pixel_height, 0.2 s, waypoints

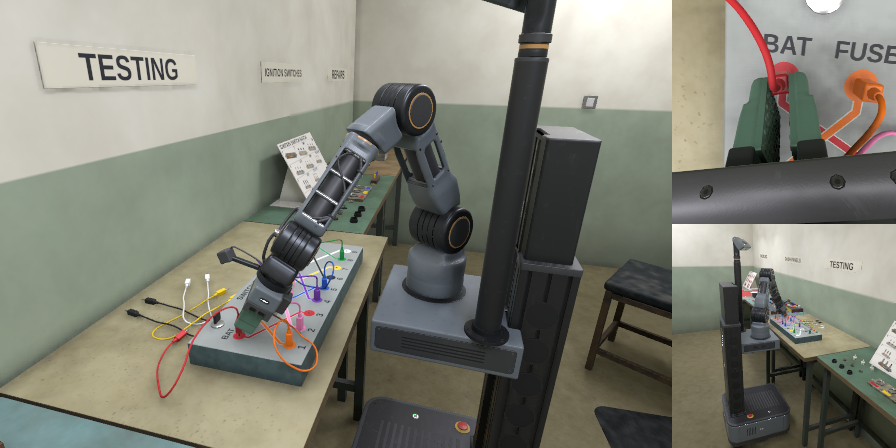R -164 449 682, -52 86 0, 1 0 100, 11. Base. Camera 532, 1 34 94, 100 -2 0

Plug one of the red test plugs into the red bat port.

R246324076500500500489 B500500500
